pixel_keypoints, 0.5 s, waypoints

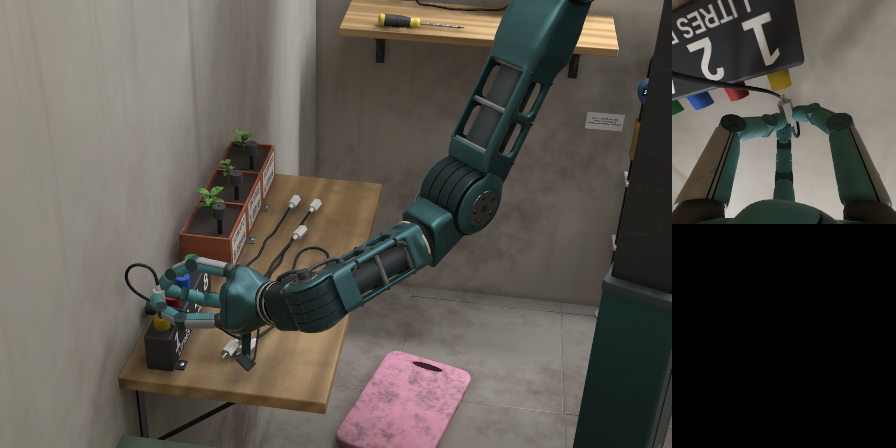R -237 91 1423, -97 -11 23, -19 -25 -95, 4, tips 0 -6 147, 16 10 152, -6 3 149. Base. Camera 955, 2 -85 -53

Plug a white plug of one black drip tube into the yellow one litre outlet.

R411622505337611515323600493t500523483i456475458m534481463 B500500501
